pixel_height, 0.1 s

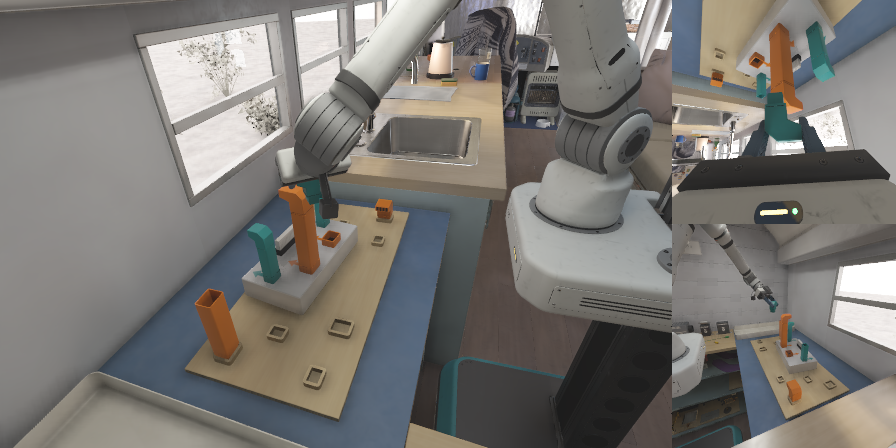R -76 289 599, -26 64 72, -94 1 -34, 42. Camera 628, -3 55 84, 100 6 0

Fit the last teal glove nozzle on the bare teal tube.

R305169348501519500494
